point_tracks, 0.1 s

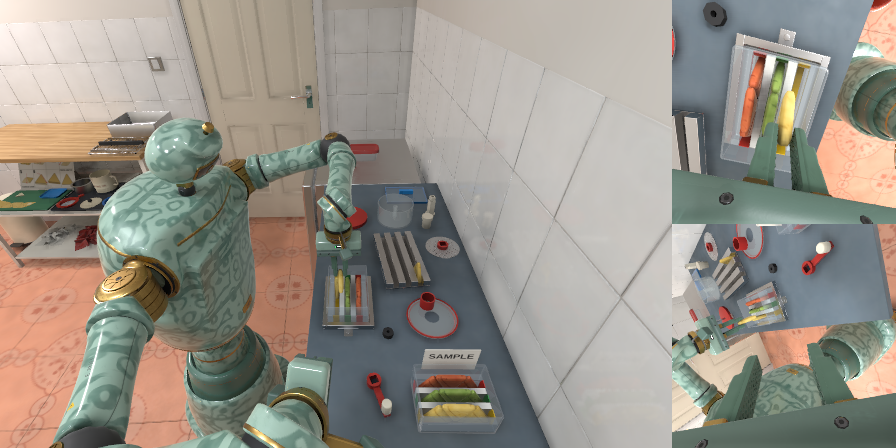R -22 234 497, 14 15 98, -11 98 -13, 46. L 12 126 909, 5 80 60, -100 3 5, 14. Base. Camera 790, -4 -80 -59
0: (300.4, 415.5, 0.380)
1: (322.8, 358.7, 0.502)
2: (317.5, 405.7, 0.493)
10: (337.4, 235.2, 0.837)
11: (333.0, 270.0, 0.910)
12: (345.7, 269.7, 0.908)
base: (0.000, 0.000, 0.000)

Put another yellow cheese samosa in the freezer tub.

0: (300.6, 415.1, 0.380)
1: (322.9, 358.4, 0.502)
2: (317.6, 405.4, 0.493)
10: (332.5, 241.8, 0.824)
11: (328.7, 276.8, 0.896)
12: (340.4, 276.7, 0.895)
